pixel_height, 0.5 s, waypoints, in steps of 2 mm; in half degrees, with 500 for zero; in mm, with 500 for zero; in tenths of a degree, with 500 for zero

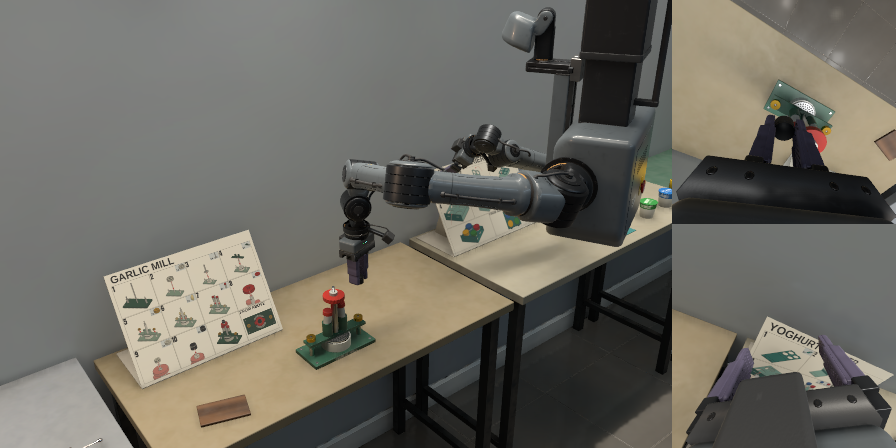R 343 779 2094, -41 58 70, 45 -54 71, 94. L 23 890 1552, 1 100 1, -59 1 -81, 27. Base. Camera 1919, -2 43 90, 100 4 0

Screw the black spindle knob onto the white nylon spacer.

R449160570 L329267534499427500473
